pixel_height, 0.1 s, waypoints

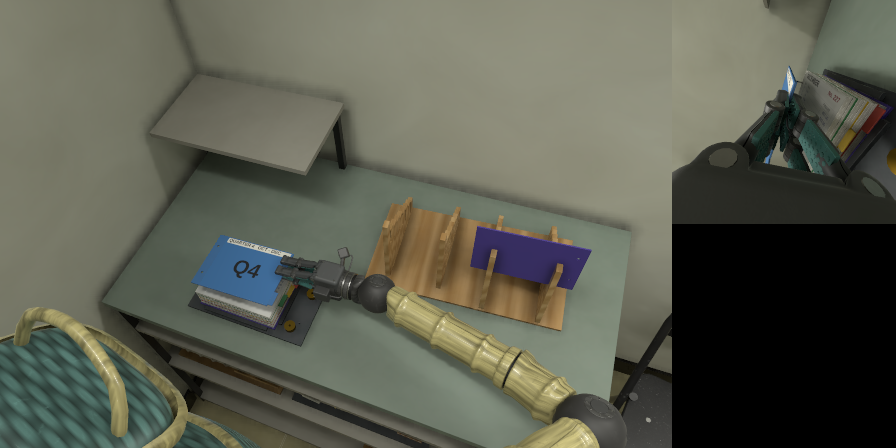R -236 1081 670, -92 4 38, 3 100 -3, 2. Base. Camera 1213, -9 80 59, 99 11 0

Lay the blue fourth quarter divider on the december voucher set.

R283271111502500500498 B500500500
